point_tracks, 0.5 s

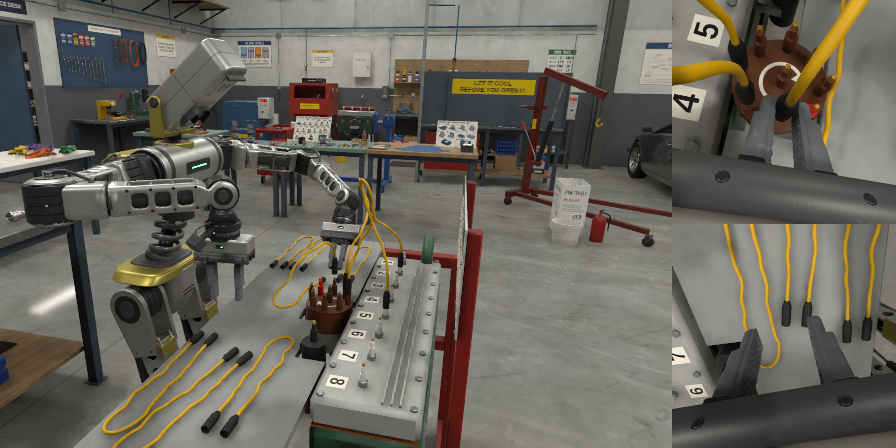R -222 139 971, -2 96 28, -99 -6 15, 41. L -2 115 1357, -18 90 -41, -97 -8 24, 16. Base. Camera 610, 2 -96 -28
0: (222.8, 235.4, 0.937)
1: (240.1, 292.9, 0.967)
2: (211.6, 290.4, 0.976)
10: (341.7, 225.7, 1.406)
11: (328.4, 263.1, 1.361)
12: (340.6, 264.4, 1.353)
base: (0.000, 0.000, 0.000)

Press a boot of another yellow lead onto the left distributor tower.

0: (222.7, 235.5, 0.937)
1: (240.0, 293.0, 0.966)
2: (211.5, 290.5, 0.976)
10: (341.6, 227.8, 1.407)
11: (331.0, 265.5, 1.361)
12: (337.8, 266.2, 1.356)
